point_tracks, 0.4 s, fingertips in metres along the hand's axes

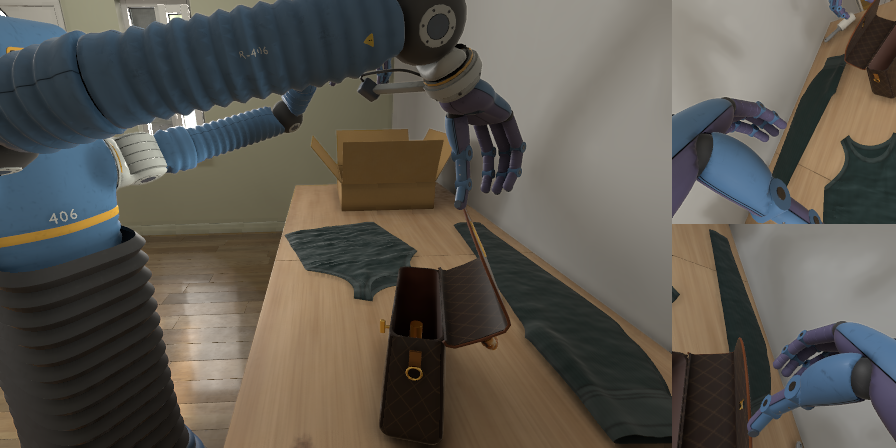R 194 -46 507, 18 94 29, 77 -32 55, 61, tips 15 4 143, 23 79 142, 6 80 142, -10 80 138. L 51 -361 923, 1 94 33, -85 -16 49, 116, tips 15 27 139, 23 -111 142, 6 -111 142, -10 -112 137. Camera 1267, -2 -94 -33
0: (468.8, 100.1, 0.472)
1: (457.6, 198.1, 0.485)
2: (490.3, 182.5, 0.529)
3 thumb: (0.015, 0.004, 0.143)
4 index: (0.023, 0.079, 0.142)
5 middle: (0.006, 0.080, 0.142)
6 ring: (-0.010, 0.080, 0.138)
10: (355.3, 26.7, 0.883)
11: (332.1, 80.9, 0.956)
12: (379.7, 79.1, 0.889)
13 thumb: (0.015, 0.027, 0.139)
14 index: (0.023, -0.111, 0.142)
15 middle: (0.006, -0.111, 0.142)
16 ring: (-0.010, -0.112, 0.137)

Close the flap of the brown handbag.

0: (472.3, 138.8, 0.486)
1: (461.2, 233.2, 0.499)
2: (494.7, 214.5, 0.543)
3 thumb: (0.015, 0.001, 0.143)
4 index: (0.023, 0.081, 0.142)
5 middle: (0.006, 0.081, 0.142)
6 ring: (-0.010, 0.082, 0.138)
10: (354.9, 26.3, 0.882)
11: (331.7, 80.6, 0.955)
12: (379.4, 78.7, 0.888)
